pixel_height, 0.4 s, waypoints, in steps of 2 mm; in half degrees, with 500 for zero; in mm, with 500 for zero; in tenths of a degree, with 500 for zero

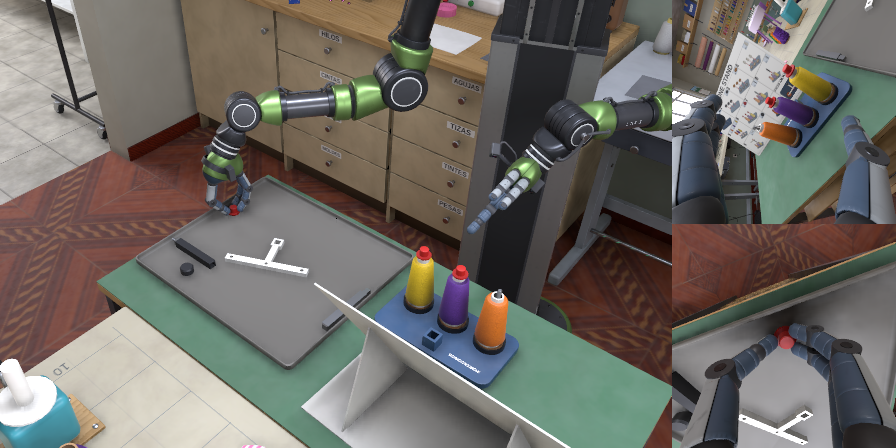R -240 942 1216, 7 100 5, 81 -9 58, 13, tips 0 -15 146, 12 14 147, -12 15 147. L 282 789 993, -68 28 -67, -13 86 50, 126, tips 0 75 145, 12 -74 147, -12 -74 147. Base. Camera 1787, 0 63 77, 100 0 0

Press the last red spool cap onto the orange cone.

R230203426500500500487t500513494i500489496m500490496 L485213499500500500500i500500500m500500500 B500500500
